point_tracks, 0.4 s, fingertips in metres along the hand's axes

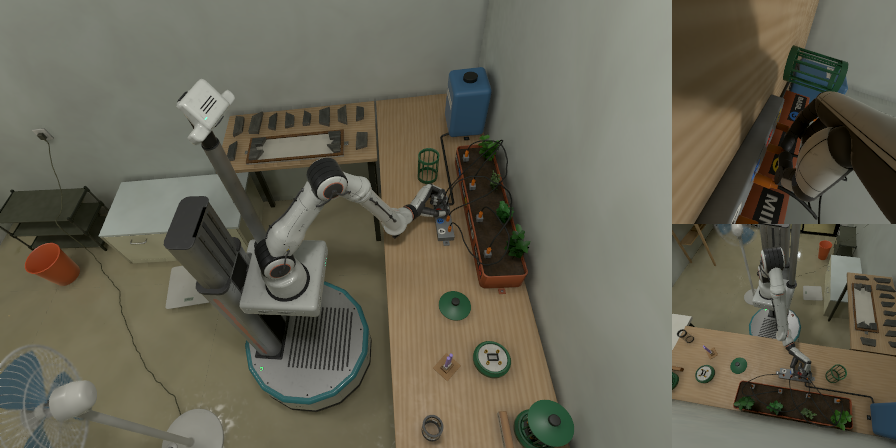R 459 -73 1624, 97 14 19, 1 -84 55, 0, tips 21 57 155, 26 78 156, 9 64 89, -14 60 80, -31 59 73. Base. Camera 1402, -14 -56 -81
0: (420.7, 200.5, 1.600)
1: (448.6, 207.1, 1.618)
2: (447.9, 203.1, 1.629)
3 thumb: (0.021, 0.057, 0.155)
4 index: (0.026, 0.078, 0.156)
5 middle: (0.009, 0.064, 0.089)
6 ring: (-0.014, 0.060, 0.080)
7 little: (-0.031, 0.059, 0.073)
base: (0.000, 0.000, 0.000)

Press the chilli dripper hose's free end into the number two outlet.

0: (420.4, 200.4, 1.601)
1: (448.4, 207.9, 1.616)
2: (447.4, 202.3, 1.632)
3 thumb: (0.025, 0.044, 0.155)
4 index: (0.025, 0.089, 0.156)
5 middle: (0.009, 0.061, 0.101)
6 ring: (-0.014, 0.057, 0.092)
7 little: (-0.030, 0.057, 0.079)
